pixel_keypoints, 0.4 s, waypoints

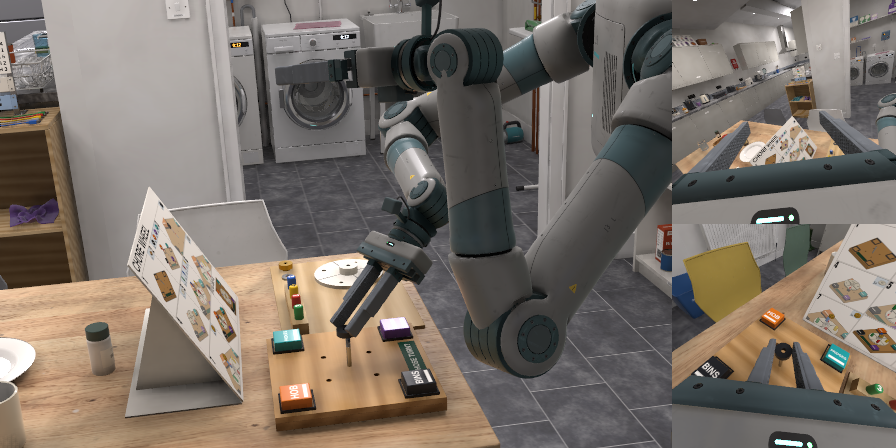R 17 166 1421, -58 78 -22, -60 -23 77, 30. L -19 -212 1197, -66 -7 75, 75 -16 64, 128. Base. Camera 738, -6 -94 -33

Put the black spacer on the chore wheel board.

R552569503515656511507651495 L545264500524270500445277500 B500500500
